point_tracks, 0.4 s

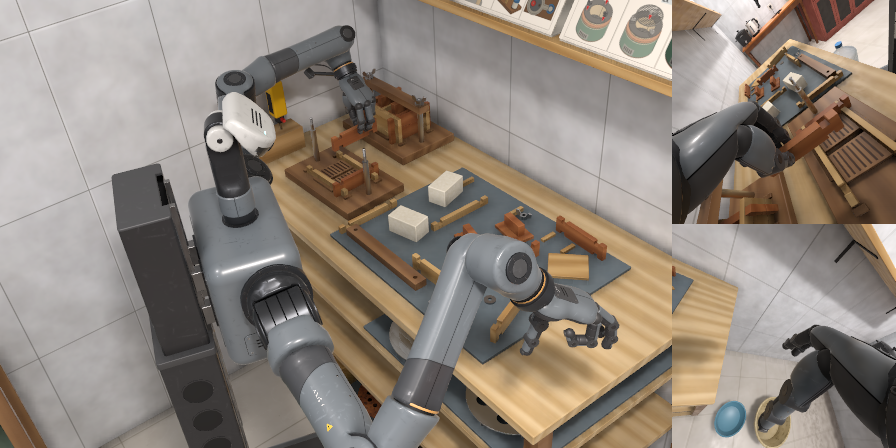R 352 181 1159, 13 79 59, 99 -16 0, 96, tips 17 -13 122, 29 106 123, 6 107 125, -13 40 67. L 64 -264 2040, 14 80 59, -55 -43 71, 6, tips 17 -35 123, 25 -59 125, 6 -58 125, -14 -43 56. Base. Camera 1163, -12 -79 -60
0: (569.2, 282.5, 1.088)
1: (527.3, 346.8, 1.159)
2: (602.0, 335.1, 1.159)
3: (0.017, -0.013, 0.122)
4: (0.029, 0.106, 0.123)
5: (0.006, 0.107, 0.125)
6: (-0.013, 0.040, 0.067)
10: (353.1, 85.0, 1.970)
11: (355.9, 123.6, 2.050)
12: (361.5, 126.9, 2.031)
13: (0.017, -0.035, 0.123)
14: (0.025, -0.059, 0.125)
15: (0.006, -0.058, 0.125)
16: (-0.014, -0.043, 0.056)
base: (0.000, 0.000, 0.000)

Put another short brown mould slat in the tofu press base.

0: (569.2, 282.6, 1.087)
1: (527.4, 347.0, 1.159)
2: (602.1, 335.2, 1.159)
10: (325.2, 98.7, 2.006)
11: (329.7, 136.8, 2.083)
12: (333.8, 139.2, 2.068)
13: (0.019, -0.056, 0.116)
14: (0.024, -0.049, 0.121)
15: (0.006, -0.048, 0.120)
16: (-0.013, -0.042, 0.057)
